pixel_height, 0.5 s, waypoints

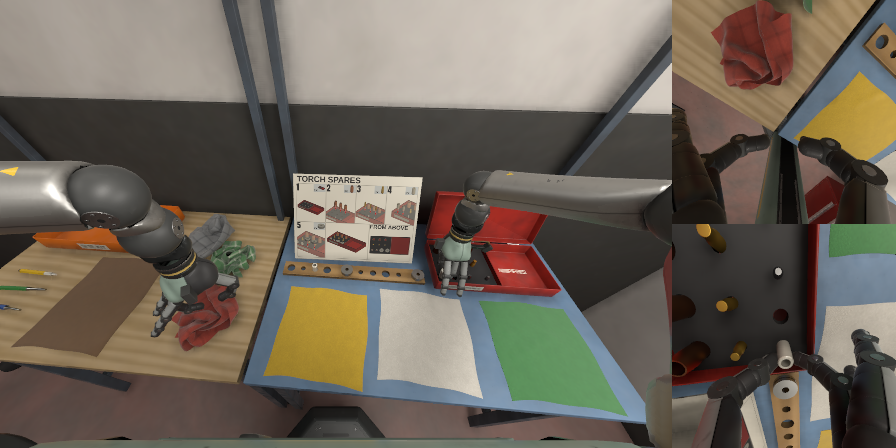R 346 615 403, -1 99 -10, -6 -10 -99, 13, tips 0 -15 144, 23 81 144, 0 16 146, -23 79 145. L -274 477 226, -1 100 0, 90 1 44, 28, tips 0 24 129, 23 -102 129, 0 -22 131, -23 -103 129. Base. Head 0 45. Camera 670, 0 71 71, 100 0 0

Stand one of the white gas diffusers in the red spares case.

R443269056500500500487t500506498i500501500m500490497r500500500 L212302194500500500501t500501501i500500500m500500500r500500500 B500500500
